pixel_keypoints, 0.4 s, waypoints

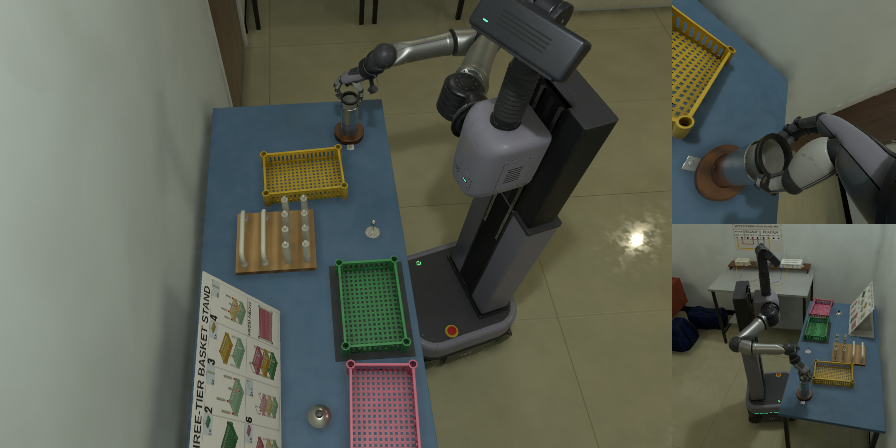R 42 -397 1631, 1 54 84, -93 -30 20, 52, tips 13 6 105, 20 70 105, 5 70 105, -9 36 47. Base. Camera 1336, -1 -54 -84

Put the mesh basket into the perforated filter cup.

R513273512521321512504315510t501514499i499493499m500492499r500500500 B500500500
